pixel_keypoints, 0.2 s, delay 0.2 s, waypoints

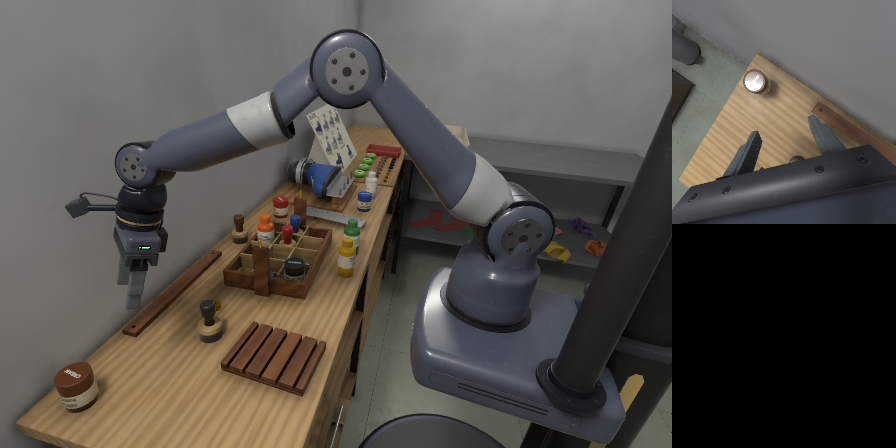R -357 112 640, -28 92 27, -59 -39 71, 68. Base. Camera 564, 5 -89 -45

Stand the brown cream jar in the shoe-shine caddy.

R253555390241686381236635393 B500500500
